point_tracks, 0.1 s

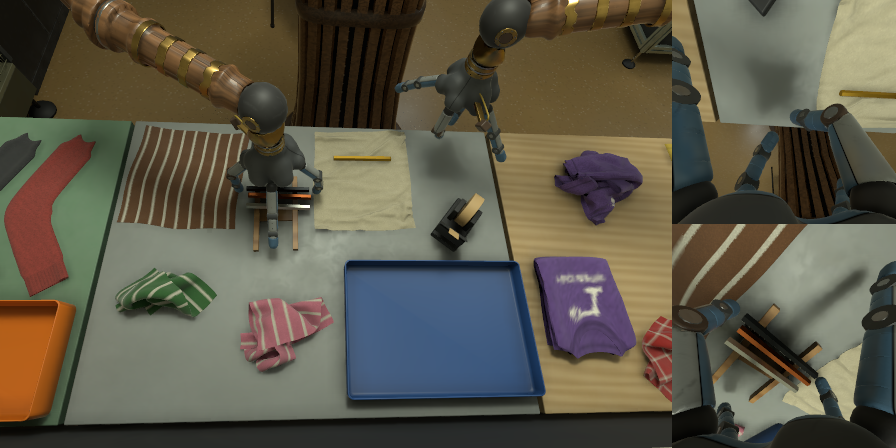R -140 -87 857, -6 38 92, 100 2 6, 163, tips 0 -91 179, 143 0 160, 0 91 179, -146 0 157. L 267 -237 866, -7 37 93, -64 69 -32, 32, tips 0 26 179, 146 0 157, 0 -26 179, -146 0 157. Base. Camera 800, 7 -37 -93
0: (271.7, 159.8, 0.746)
1: (238.0, 185.9, 0.851)
2: (315.0, 187.7, 0.862)
3: (0.000, -0.091, 0.179)
4: (0.143, 0.000, 0.160)
5: (0.000, 0.091, 0.179)
6: (-0.146, 0.000, 0.157)
10: (465.3, 89.5, 0.755)
11: (439.4, 131.5, 0.858)
12: (451.0, 118.6, 0.874)
13: (0.000, 0.026, 0.179)
14: (0.146, 0.000, 0.157)
15: (0.000, -0.026, 0.179)
16: (-0.146, 0.000, 0.157)
base: (0.000, 0.000, 0.000)

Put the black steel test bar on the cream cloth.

0: (271.7, 159.8, 0.746)
1: (240.6, 186.0, 0.851)
2: (312.3, 187.7, 0.862)
3: (0.000, -0.083, 0.179)
4: (0.146, 0.000, 0.157)
5: (0.000, 0.083, 0.179)
6: (-0.147, 0.000, 0.157)
10: (465.4, 89.5, 0.755)
11: (439.5, 131.5, 0.858)
12: (451.1, 118.6, 0.874)
15: (0.000, -0.025, 0.179)
